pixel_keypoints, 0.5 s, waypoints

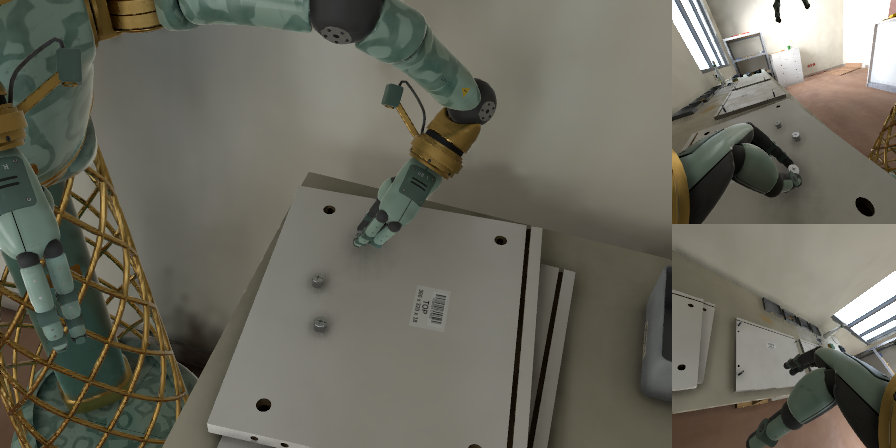R -217 48 602, -2 68 73, 45 66 -61, 81, tips 13 -10 103, 18 89 104, 3 90 105. L 32 13 939, -52 52 68, 22 -69 69, 4, tips 12 -27 105, 13 -49 106, 6 -37 55. Camera 754, 2 -69 -73

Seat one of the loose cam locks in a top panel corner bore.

R177422500 L594457518523516507521532510t501491497i501508497m500500500
